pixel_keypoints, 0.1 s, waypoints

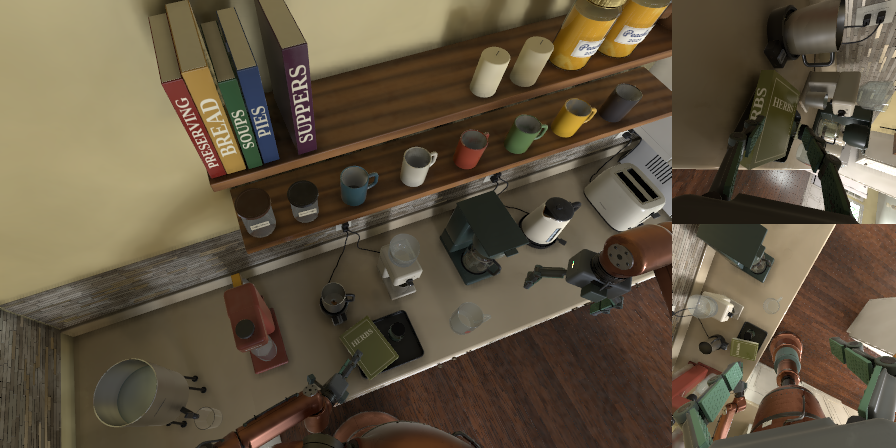R 526 172 874, 1 48 88, 91 37 -21, 138. L 62 506 1378, 47 -36 80, 45 -68 -58, 66. Camera 2499, -1 -48 -88

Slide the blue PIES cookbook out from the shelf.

R750581500 L500738478521695478510711479
